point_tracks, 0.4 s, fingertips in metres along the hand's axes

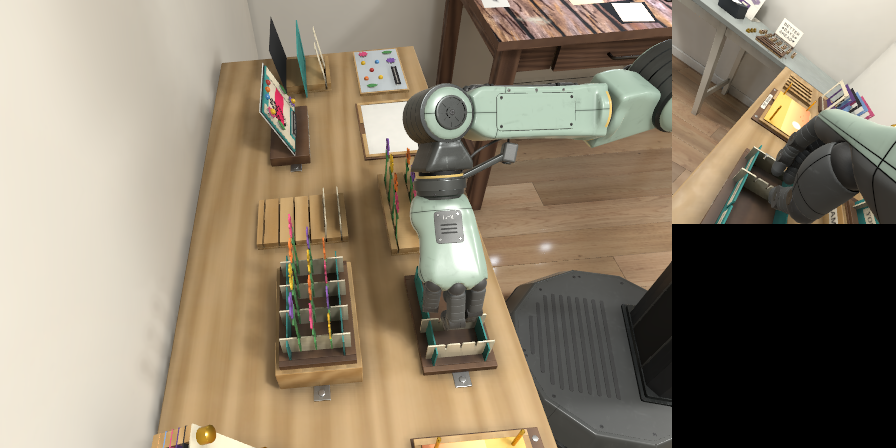R 165 112 659, 7 71 70, 2 70 -71, 12, tips 19 40 148, 30 72 149, 9 72 150, -13 49 75. Base. Camera 658, -6 -66 -75
0: (462.1, 245.2, 0.575)
1: (449.9, 293.2, 0.671)
2: (454.4, 312.2, 0.648)
3 thumb: (0.019, 0.040, 0.148)
4 index: (0.030, 0.072, 0.149)
5 middle: (0.009, 0.072, 0.150)
6 ring: (-0.013, 0.049, 0.075)
base: (0.000, 0.000, 0.000)

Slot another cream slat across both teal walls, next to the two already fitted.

0: (431.7, 210.4, 0.585)
1: (425.9, 262.3, 0.681)
2: (422.6, 280.0, 0.659)
6 ring: (-0.013, 0.048, 0.079)
